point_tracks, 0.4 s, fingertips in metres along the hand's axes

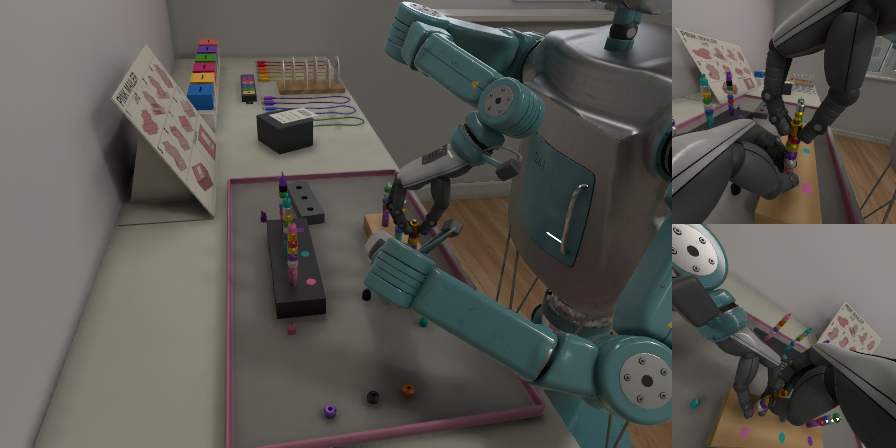R 126 3 768, -3 84 54, -98 -14 17, 10, tips 16 35 123, 23 59 124, 7 62 125. L 123 64 806, 55 32 77, 65 43 -63, 6, tips 15 -36 124, 24 -56 125, 7 -59 125. Base. Camera 547, 3 -84 -54
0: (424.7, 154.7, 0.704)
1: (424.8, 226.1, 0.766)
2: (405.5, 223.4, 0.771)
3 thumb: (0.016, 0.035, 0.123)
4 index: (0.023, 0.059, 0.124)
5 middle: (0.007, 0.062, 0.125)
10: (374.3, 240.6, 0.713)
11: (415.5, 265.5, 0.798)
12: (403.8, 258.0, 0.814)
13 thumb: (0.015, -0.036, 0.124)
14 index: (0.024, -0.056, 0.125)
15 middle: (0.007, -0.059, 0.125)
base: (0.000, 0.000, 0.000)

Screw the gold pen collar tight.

0: (424.1, 155.4, 0.704)
1: (423.4, 221.2, 0.779)
2: (406.2, 229.6, 0.758)
3 thumb: (0.016, 0.030, 0.123)
4 index: (0.023, 0.063, 0.124)
5 middle: (0.007, 0.066, 0.125)
10: (374.2, 240.8, 0.713)
11: (414.1, 264.7, 0.800)
12: (405.1, 258.9, 0.812)
13 thumb: (0.016, -0.050, 0.119)
14 index: (0.022, -0.049, 0.122)
15 middle: (0.006, -0.050, 0.121)
